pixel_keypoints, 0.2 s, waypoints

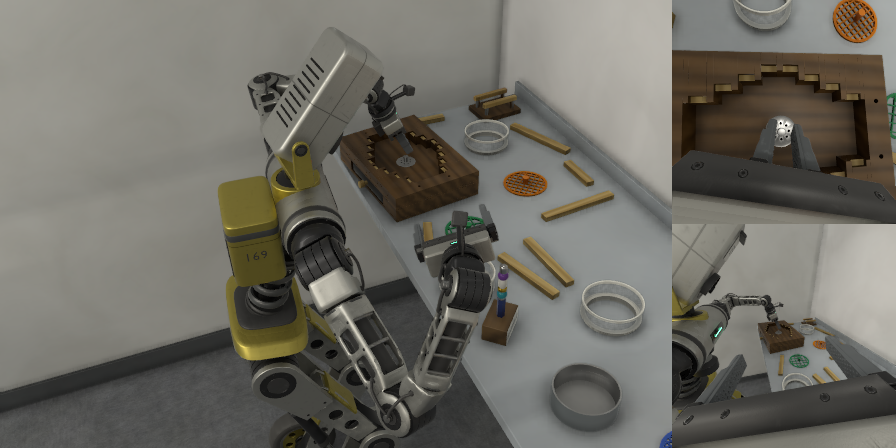R 207 -4 1342, 0 -51 86, 94 -29 -18, 110. L 190 -210 2012, 50 63 59, 17 59 -79, 21. Base. Camera 1174, -8 -79 -61

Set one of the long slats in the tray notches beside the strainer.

R622550500 L550316485573371484570360484 B500500500
